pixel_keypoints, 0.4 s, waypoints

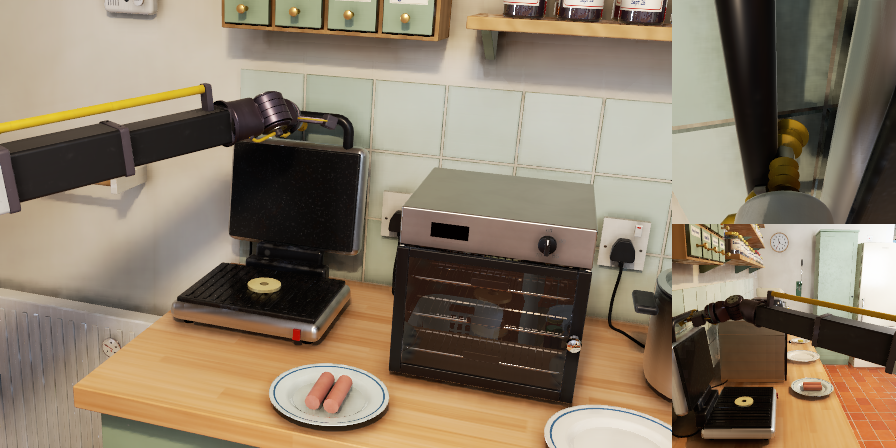R -70 -210 1607, 27 -3 96, 12 99 -1, 40. Camera 638, 4 -95 -30

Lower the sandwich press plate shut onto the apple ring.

R433343450452331454455375454
